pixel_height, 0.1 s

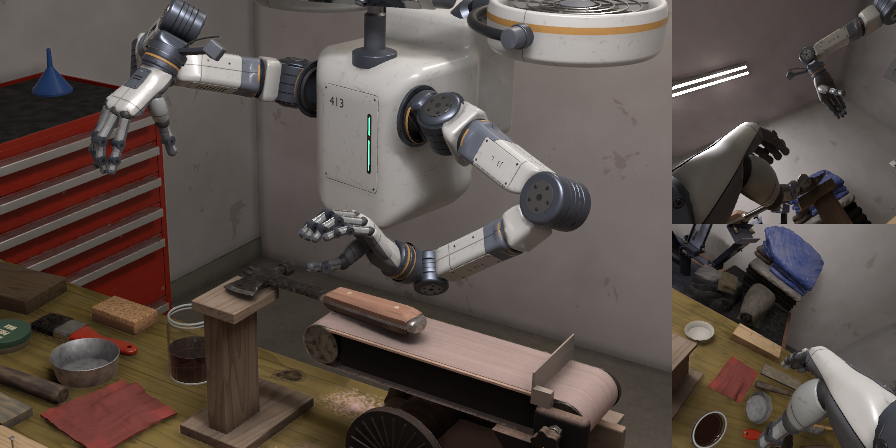R -301 553 1645, 0 100 0, -71 0 -70, 96, tips 15 -12 123, 21 106 124, 4 106 125, -13 107 122, -28 104 102. L -37 680 1581, -87 13 -48, 15 99 1, 39, tips 15 -20 124, 21 -74 125, 4 -75 125, -12 -75 122, -27 -77 110. Camera 948, 0 37 93, 100 0 0

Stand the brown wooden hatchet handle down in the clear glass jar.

R140157395 L320255263491484502501t500500500i500500500m500500500r500500500l500500500
